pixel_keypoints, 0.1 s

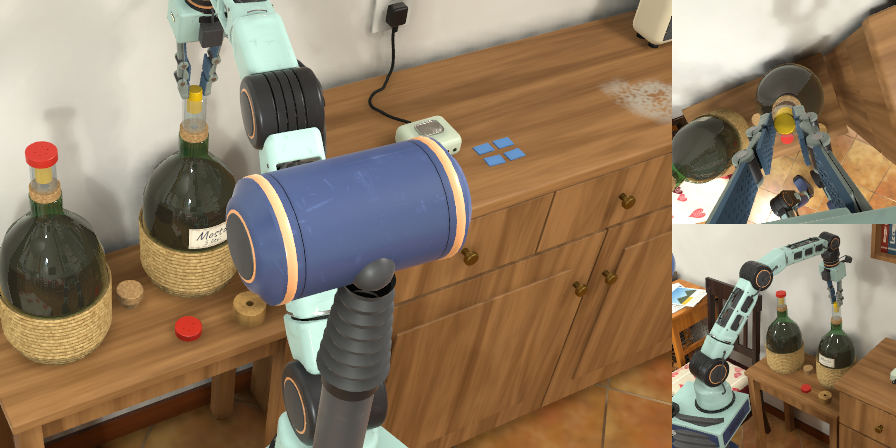R -228 -228 1792, -18 60 78, 91 -19 36, 24. Base. Camera 1507, 11 -72 -68

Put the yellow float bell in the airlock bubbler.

R366208500348292501370286499 B500500500
